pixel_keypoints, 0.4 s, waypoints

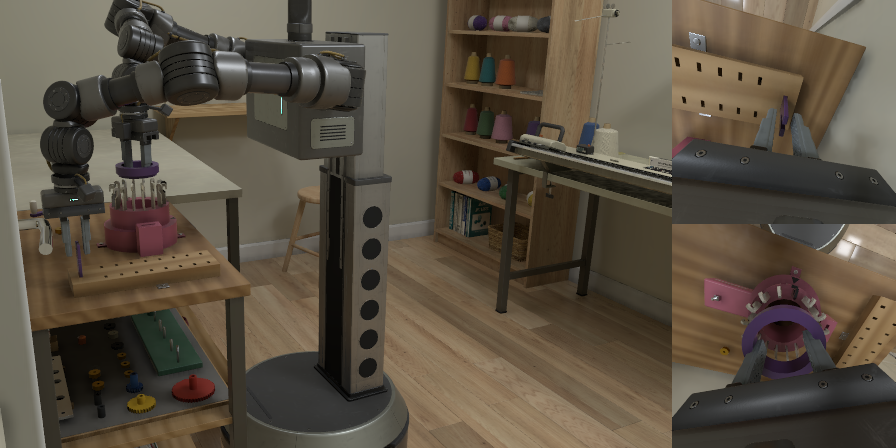R -471 -131 1627, -2 96 29, 83 18 -53, 52. L -514 49 1365, -2 96 29, -90 11 -42, 22. Base. Camera 531, 2 -96 -29

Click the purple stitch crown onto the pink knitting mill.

R299347502291419503313426500 L237448500 B500500500
